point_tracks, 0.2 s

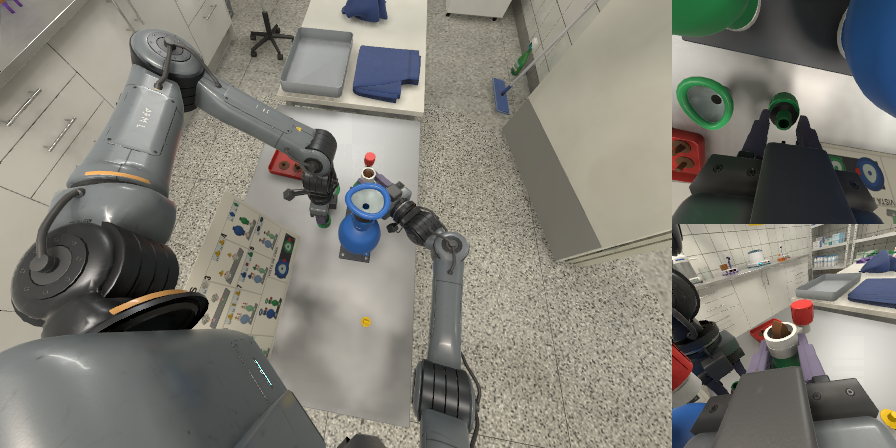R 91 -127 686, -60 -67 43, 79 -56 24, 38. L -42 -31 778, 0 39 92, -16 91 -38, 39. Base. Head 49 67. Camera 1507, 0 -38 -92
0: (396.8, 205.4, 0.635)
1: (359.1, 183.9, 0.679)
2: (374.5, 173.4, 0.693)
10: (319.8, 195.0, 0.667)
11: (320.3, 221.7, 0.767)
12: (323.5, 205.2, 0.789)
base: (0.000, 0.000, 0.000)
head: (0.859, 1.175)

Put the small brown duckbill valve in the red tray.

0: (396.8, 205.3, 0.635)
1: (364.2, 180.3, 0.684)
2: (369.5, 176.7, 0.689)
10: (319.2, 190.1, 0.642)
11: (319.6, 217.2, 0.743)
12: (323.3, 202.4, 0.763)
head: (0.857, 1.175)
